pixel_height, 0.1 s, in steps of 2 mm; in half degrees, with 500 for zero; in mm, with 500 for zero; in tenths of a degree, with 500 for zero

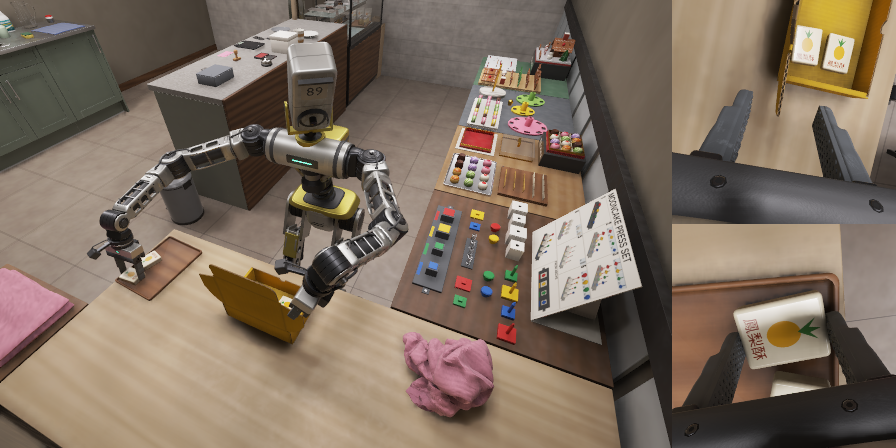R -690 903 707, -7 98 -20, -94 0 34, 66. L -87 694 448, -38 91 17, 41 1 91, 50. Base. Camera 1780, 0 69 72, 100 0 0

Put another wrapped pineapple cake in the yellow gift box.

R131272438500500500497 B500500500
